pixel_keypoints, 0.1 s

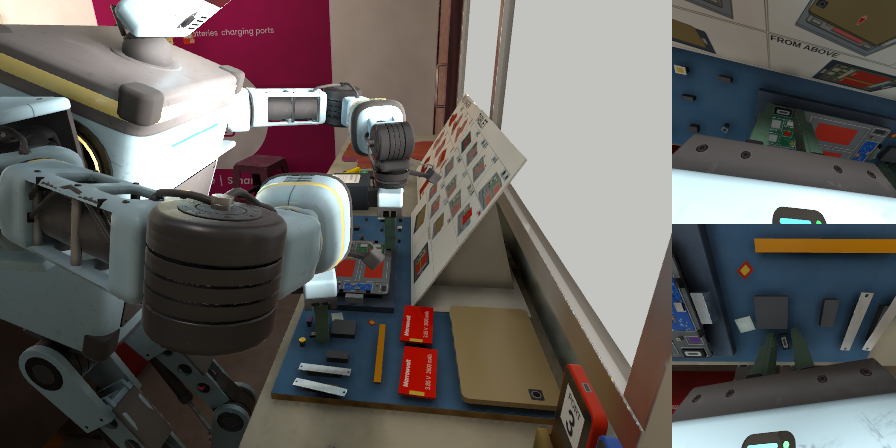R -23 168 699, 3 91 40, 8 40 -91, 21. L 114 31 908, 4 91 41, -16 41 -90, 29. Base. Camera 460, -4 -91 -40

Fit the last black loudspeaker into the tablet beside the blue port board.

R481557500484648487486659514 L554440500 B500500500
